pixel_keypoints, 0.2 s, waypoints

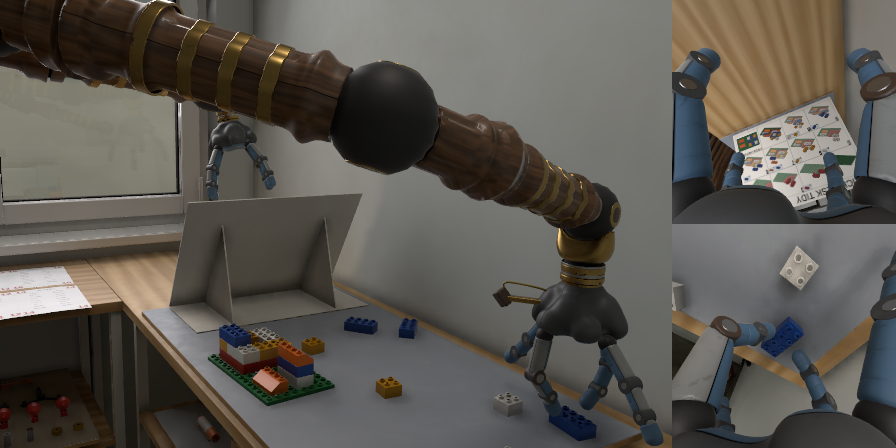R 345 260 949, -2 98 17, 93 -4 37, 40, tips 0 -29 179, 144 0 160, 0 30 178, -146 0 157. L -256 -98 1744, 18 98 3, 59 -13 80, 195, tips 0 110 179, 110 0 179, 0 -110 179, -110 0 179. Base. Camera 469, 2 -98 -18

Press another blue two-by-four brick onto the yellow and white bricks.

R738662504713783503748773505t500500499i503500497m500500500r500500500 L397380500432440500376450501 B500500500
